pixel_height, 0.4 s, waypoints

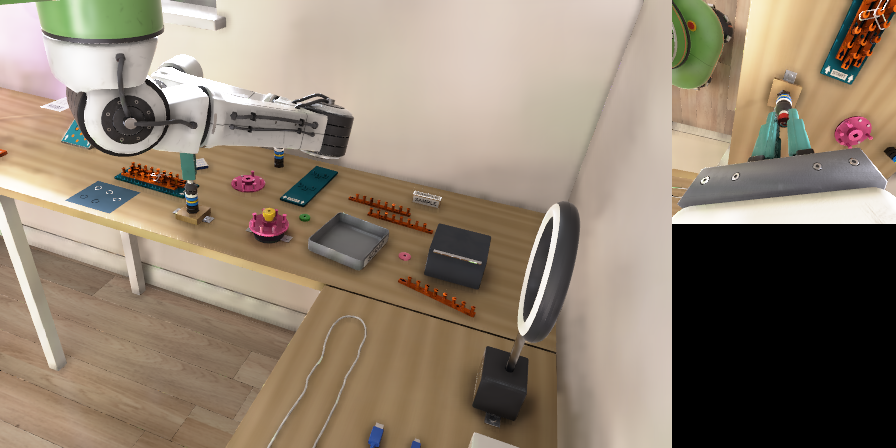R -299 563 1039, -1 100 0, -14 0 99, 16. Base. Camera 684, 4 55 84, 100 -7 0

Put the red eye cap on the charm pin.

R189172120500504499515 B500500500
